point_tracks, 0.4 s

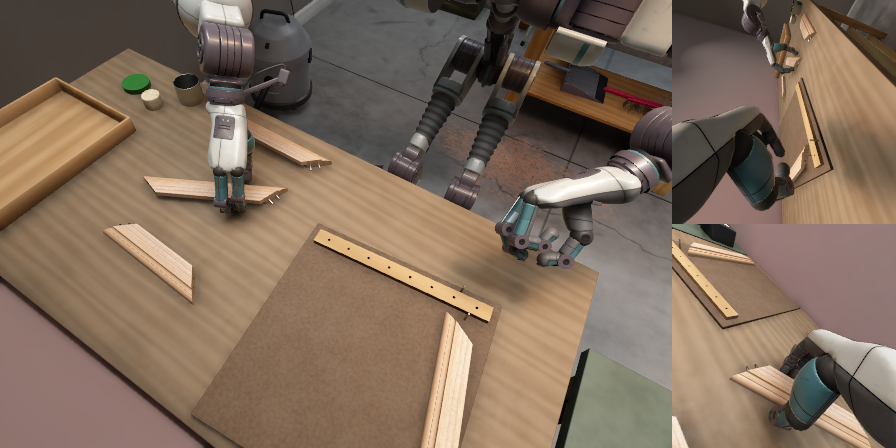R -187 -68 788, -4 58 81, -10 80 -58, 58, tips 21 18 153, 30 96 155, 6 96 155. L 295 61 601, -26 94 20, 97 26 1, 3, tips 24 -41 133, 27 -75 135, 9 -55 92. Base. Camera 640, 3 -56 -83
0: (230.3, 143.3, 0.691)
1: (245.3, 174.1, 0.811)
2: (235.9, 203.7, 0.766)
3: (0.021, 0.018, 0.153)
4: (0.030, 0.096, 0.155)
5: (0.006, 0.096, 0.155)
10: (559.9, 187.0, 0.577)
11: (537.7, 265.5, 0.601)
12: (522.9, 261.4, 0.601)
13: (0.024, -0.041, 0.133)
14: (0.027, -0.075, 0.135)
15: (0.009, -0.055, 0.092)
base: (0.000, 0.000, 0.000)

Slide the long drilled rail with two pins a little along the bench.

0: (230.2, 144.0, 0.692)
1: (244.5, 177.1, 0.808)
2: (236.5, 201.8, 0.770)
3: (0.021, 0.024, 0.153)
4: (0.030, 0.088, 0.155)
5: (0.006, 0.088, 0.155)
10: (559.8, 187.3, 0.577)
11: (537.7, 265.9, 0.601)
12: (522.6, 261.8, 0.601)
13: (0.024, -0.040, 0.133)
14: (0.026, -0.075, 0.135)
